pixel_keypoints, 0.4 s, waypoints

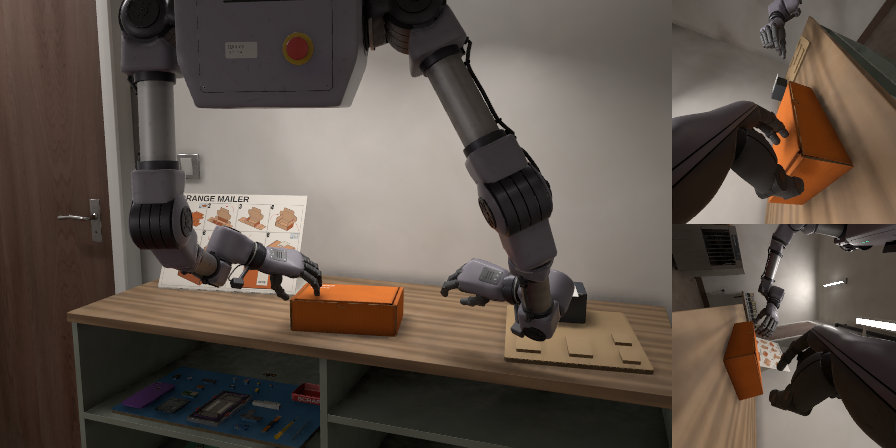R 258 153 1383, -27 34 90, -85 -53 -6, 16, tips 15 25 124, 22 69 126, 5 43 73, -11 40 66, -27 38 59. L -85 162 1527, 29 68 67, -95 24 17, 60, tips 15 -10 125, 24 -86 125, 5 -84 125, -14 -85 122, -36 -85 109. Base. Camera 498, -1 -99 -17

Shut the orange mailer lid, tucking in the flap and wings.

R678587475654628470641604477t500499500i500500500m500500501r500500500l500500500 L447554499449607499479599500t500500500i500504500m500500500r500500500l500500500 B500500500
